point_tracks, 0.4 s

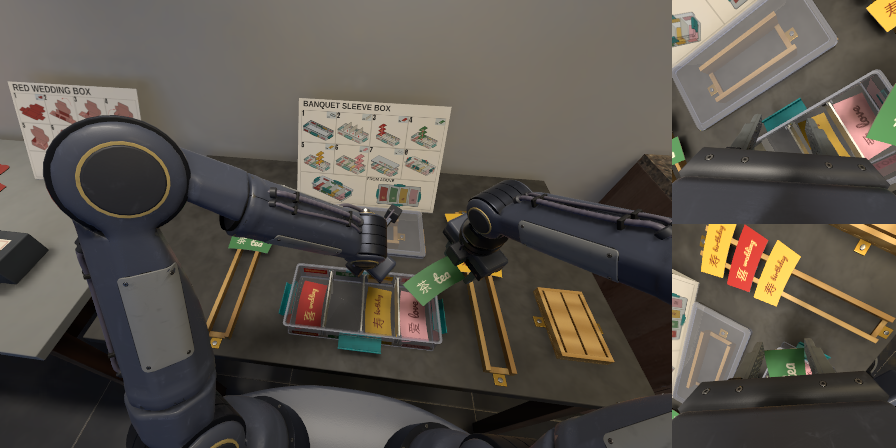R 260 86 615, 11 48 87, 40 78 -48, 58. L 72 89 667, 12 29 95, 73 63 -28, 63. Base. Camera 655, 0 -65 -76
0: (476.6, 239.1, 0.510)
1: (447.7, 248.5, 0.633)
2: (470.1, 279.7, 0.596)
10: (365.3, 251.4, 0.553)
11: (380.4, 274.0, 0.656)
12: (353.0, 250.0, 0.679)
base: (0.000, 0.000, 0.000)

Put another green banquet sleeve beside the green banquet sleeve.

0: (412.1, 248.7, 0.503)
1: (388.8, 251.7, 0.626)
2: (417.3, 272.6, 0.607)
10: (310.9, 222.7, 0.593)
11: (326.1, 261.3, 0.678)
12: (315.6, 231.8, 0.718)
